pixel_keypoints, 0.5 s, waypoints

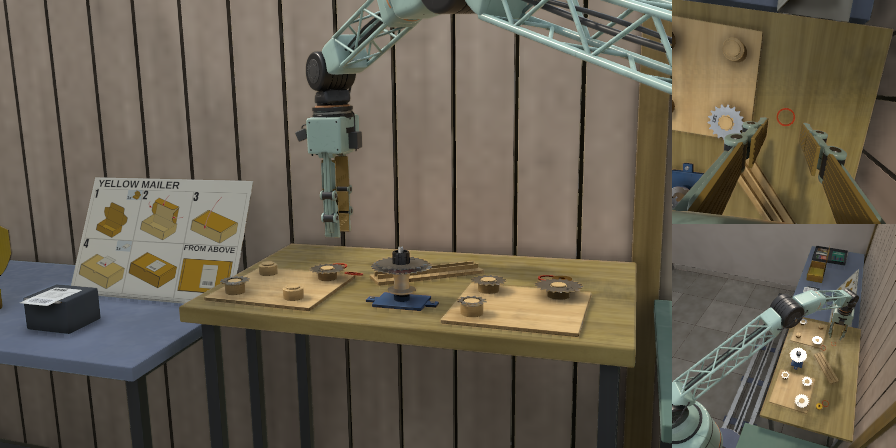R 4 -1 1723, 5 98 19, 37 -19 91, 55. Base. Camera 463, -4 -98 -21

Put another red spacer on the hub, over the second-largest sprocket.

R498470510495553511507541511 B500500500
